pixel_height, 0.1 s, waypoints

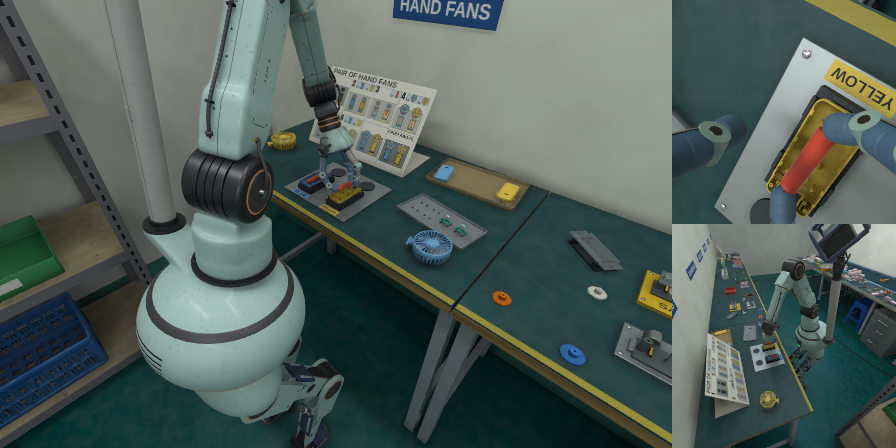R 30 494 794, 29 90 -33, -62 44 65, 55, tips 0 -34 147, 31 18 147, -31 17 147. Base. Camera 572, 0 63 78, 100 0 0

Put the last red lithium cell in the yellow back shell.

R345183075500494501486t500500499i492499498m508499498 B500500500
